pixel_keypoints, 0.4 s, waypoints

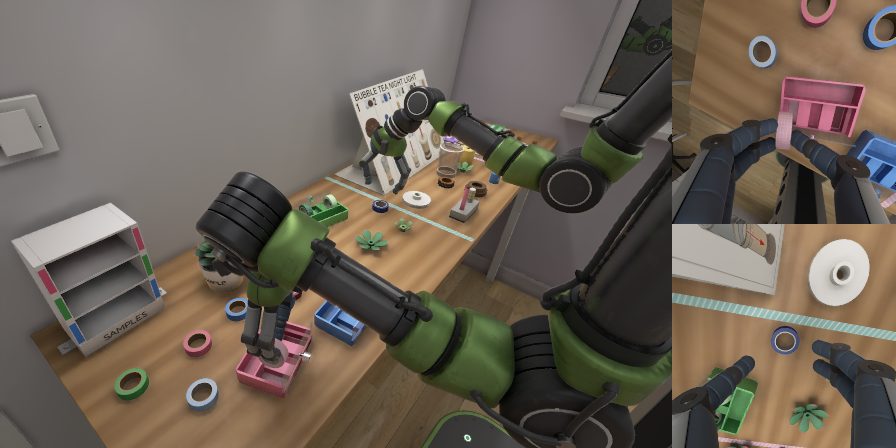R 125 -109 981, -5 81 58, 91 27 -30, 62, tips 0 -41 145, 12 38 147, -12 39 146. L -92 170 533, -9 90 42, 30 -38 87, 11, tips 0 14 144, 12 -14 146, -12 -14 146. Base. Camera 1354, 4 -81 -58

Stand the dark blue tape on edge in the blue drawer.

R551377503529433504561446501t500500500i500500500m500500500 L437574513439670503432683521t500492497i500507498m500507498
